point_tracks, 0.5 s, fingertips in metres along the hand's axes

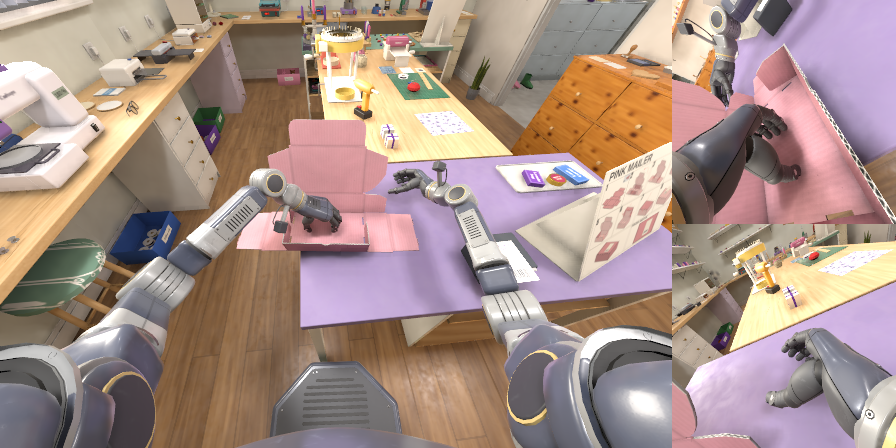R 206 -143 787, -81 7 58, 36 -73 59, 69, tips 15 5 125, 21 89 125, 4 89 125, -12 90 122, -27 88 110. L -45 15 702, 0 51 86, -100 5 -3, 60, tips 15 -9 124, 21 -84 125, 4 -84 125, -13 -85 122, -28 -87 109. Base. Head -2 51. Camera 1375, 0 -62 -78
0: (429.8, 175.6, 0.717)
1: (391.1, 190.5, 0.761)
2: (396.2, 174.7, 0.813)
3 thumb: (0.015, 0.005, 0.125)
4 index: (0.021, 0.089, 0.125)
5 middle: (0.004, 0.089, 0.125)
6 ring: (-0.012, 0.090, 0.122)
7 little: (-0.027, 0.088, 0.110)
10: (317.9, 205.7, 0.599)
11: (307.8, 228.3, 0.701)
12: (333.3, 227.0, 0.703)
13 thumb: (0.015, -0.009, 0.124)
14 index: (0.021, -0.084, 0.125)
15 middle: (0.004, -0.084, 0.125)
16 ring: (-0.013, -0.085, 0.122)
17 little: (-0.028, -0.087, 0.109)
base: (0.000, 0.000, 0.000)
head: (-0.027, 0.896)

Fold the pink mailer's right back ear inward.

0: (417.4, 175.8, 0.728)
1: (380.2, 191.7, 0.761)
2: (383.5, 175.3, 0.815)
4 index: (0.021, 0.090, 0.126)
7 little: (-0.028, 0.091, 0.108)
10: (318.3, 208.8, 0.609)
11: (307.9, 230.8, 0.711)
12: (333.4, 229.6, 0.713)
13 thumb: (0.016, -0.012, 0.124)
14 index: (0.022, -0.091, 0.125)
17 little: (-0.027, -0.087, 0.109)
